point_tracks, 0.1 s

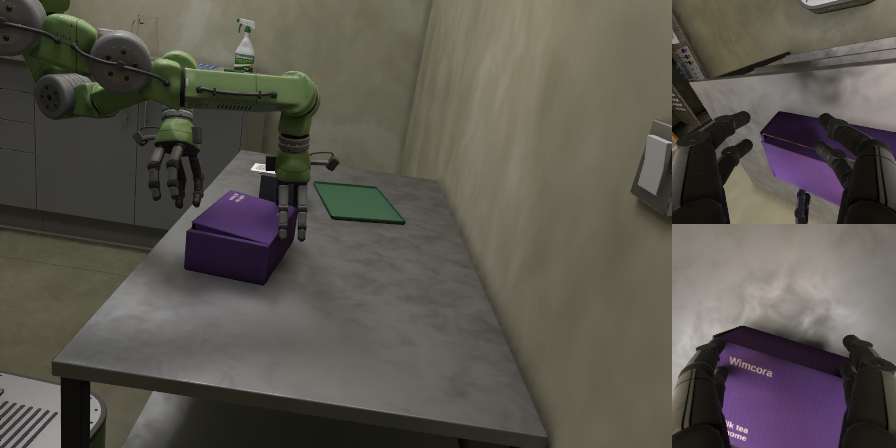R -94 -14 1220, -8 89 46, 13 46 -88, 126, tips 18 -74 147, 18 74 146, -18 76 146, -18 -77 146. L -306 -53 1150, 4 99 -14, 19 13 97, 76, tips 18 46 147, 18 -46 147, -18 -46 147, -18 46 146. Base. Camera 496, 15 -93 -34
0: (292.0, 161.6, 1.165)
1: (287.0, 200.9, 1.284)
2: (291.2, 233.4, 1.156)
3: (0.018, -0.074, 0.147)
4: (0.018, 0.074, 0.146)
5: (-0.018, 0.076, 0.146)
6: (-0.018, -0.077, 0.146)
10: (176.4, 135.5, 1.167)
11: (187.0, 200.0, 1.197)
12: (164.7, 191.2, 1.104)
13: (0.018, 0.046, 0.147)
14: (0.018, -0.046, 0.147)
15: (-0.018, -0.046, 0.147)
16: (-0.018, 0.046, 0.146)
base: (0.000, 0.000, 0.000)

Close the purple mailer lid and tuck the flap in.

0: (291.4, 162.2, 1.167)
1: (286.8, 202.5, 1.285)
2: (290.6, 233.8, 1.155)
3: (0.018, -0.070, 0.146)
4: (0.018, 0.069, 0.146)
5: (-0.018, 0.070, 0.146)
6: (-0.018, -0.066, 0.148)
10: (177.1, 134.9, 1.169)
11: (187.7, 199.0, 1.198)
12: (165.8, 191.0, 1.109)
13: (0.018, 0.043, 0.147)
14: (0.018, -0.042, 0.147)
15: (-0.018, -0.043, 0.147)
16: (-0.018, 0.041, 0.146)
